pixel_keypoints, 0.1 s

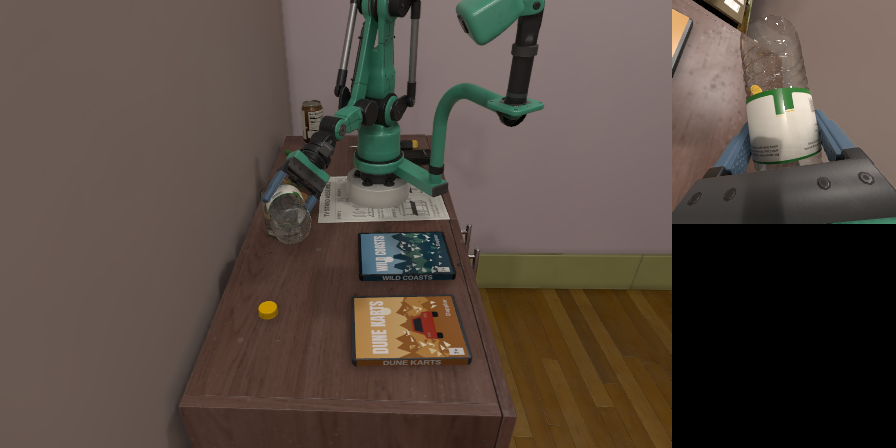R -88 -28 792, -46 82 -33, -72 -56 -41, 59. Camera 527, -4 -84 -54

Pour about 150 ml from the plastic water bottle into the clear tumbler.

R481396496464498503432462503
